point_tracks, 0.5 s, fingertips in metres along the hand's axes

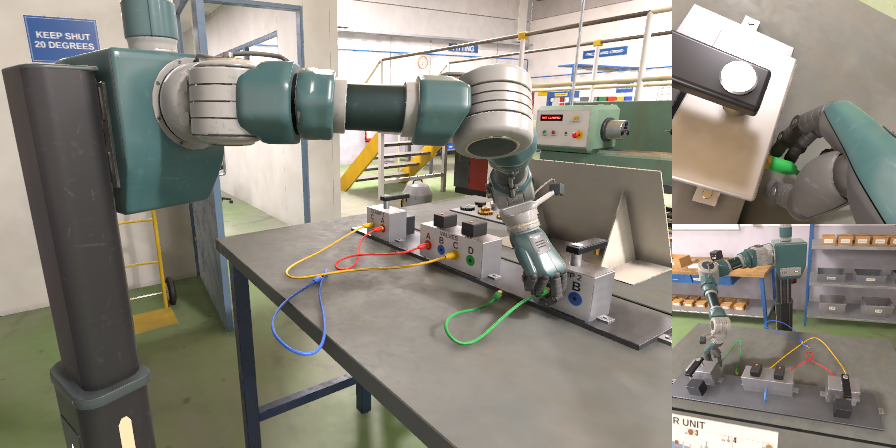R 410 136 871, 10 80 59, 37 52 -77, 21, tips 13 31 124, 24 66 125, 6 67 124, -10 41 60, -22 40 55. Base. Camera 415, -2 -97 -26
0: (549.4, 244.2, 0.801)
1: (530.8, 284.0, 0.887)
2: (545.6, 296.9, 0.855)
3 thumb: (0.013, 0.031, 0.124)
4 index: (0.024, 0.066, 0.125)
5 middle: (0.006, 0.067, 0.124)
6 ring: (-0.010, 0.041, 0.060)
7 little: (-0.022, 0.040, 0.055)
base: (0.000, 0.000, 0.000)

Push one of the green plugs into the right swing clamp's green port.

0: (547.5, 243.4, 0.792)
1: (531.4, 285.4, 0.874)
2: (541.8, 294.5, 0.852)
3 thumb: (0.016, 0.040, 0.122)
4 index: (0.023, 0.058, 0.124)
5 middle: (0.006, 0.061, 0.124)
6 ring: (-0.010, 0.040, 0.065)
7 little: (-0.021, 0.039, 0.058)
